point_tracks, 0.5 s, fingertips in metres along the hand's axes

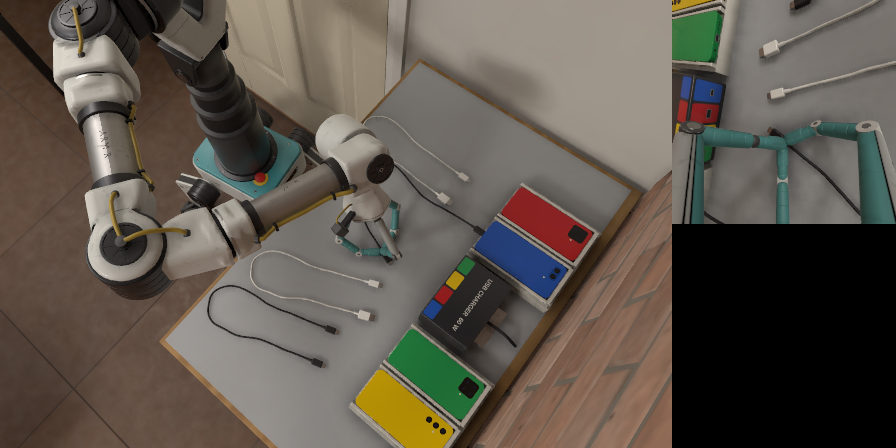R 99 71 1010, 29 69 67, -41 -54 73, 0, tips 0 -3 164, 8 2 166, -8 2 166. Camera 955, -6 -36 -93
0: (370.5, 216.6, 0.930)
1: (387.8, 262.0, 1.003)
2: (382.8, 255.9, 1.017)
3 thumb: (0.000, -0.003, 0.164)
4 index: (0.008, 0.002, 0.166)
5 middle: (-0.008, 0.002, 0.166)

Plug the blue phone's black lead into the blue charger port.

0: (370.2, 216.4, 0.924)
1: (387.7, 262.2, 0.996)
2: (382.7, 256.1, 1.011)
3 thumb: (0.000, 0.001, 0.162)
4 index: (-0.002, -0.001, 0.161)
5 middle: (0.003, -0.001, 0.161)
